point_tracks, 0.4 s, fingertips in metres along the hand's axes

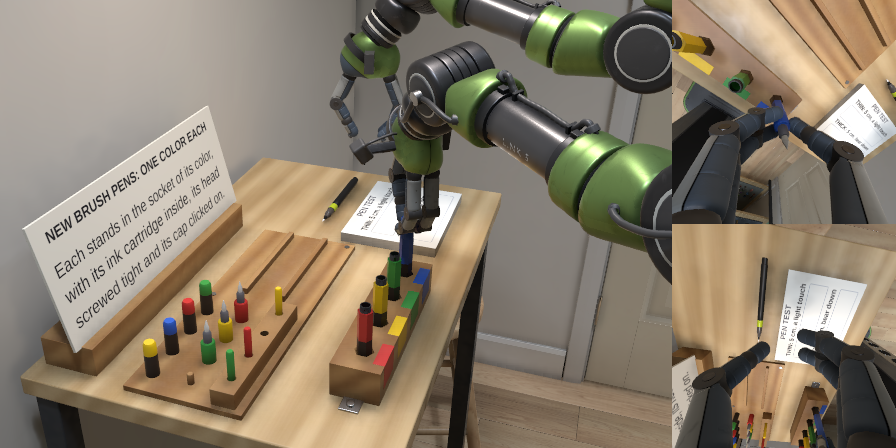R 51 -152 1231, -1 88 47, 100 5 -7, 30, tips 0 -24 145, 12 23 147, -12 23 146. L 92 -7 1003, -4 81 58, -28 -57 77, 6, tips 0 12 144, 12 -10 146, -12 -12 146. Base. Camera 585, 1 -88 -47
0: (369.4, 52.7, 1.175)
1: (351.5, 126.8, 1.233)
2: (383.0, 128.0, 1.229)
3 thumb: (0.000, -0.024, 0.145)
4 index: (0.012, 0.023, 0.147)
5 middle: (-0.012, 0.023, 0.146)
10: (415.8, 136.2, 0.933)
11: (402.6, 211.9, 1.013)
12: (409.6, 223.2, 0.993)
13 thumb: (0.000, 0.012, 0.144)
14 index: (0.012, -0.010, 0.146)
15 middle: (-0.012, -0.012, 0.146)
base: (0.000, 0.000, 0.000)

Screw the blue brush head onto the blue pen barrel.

0: (369.4, 52.8, 1.175)
1: (351.4, 126.8, 1.233)
2: (383.1, 128.0, 1.229)
10: (413.2, 136.7, 0.933)
11: (405.5, 213.5, 1.011)
12: (407.1, 222.5, 0.995)
13 thumb: (0.000, -0.002, 0.138)
14 index: (0.012, 0.001, 0.141)
15 middle: (-0.012, 0.002, 0.141)
